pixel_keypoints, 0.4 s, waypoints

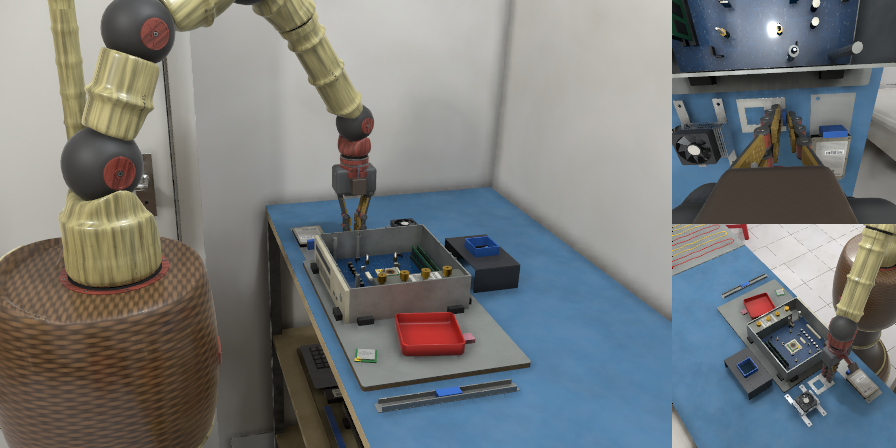R 39 37 1619, -1 92 38, -97 9 -22, 11. Camera 686, 1 -92 -39

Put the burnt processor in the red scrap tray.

R516450499523521500507523499
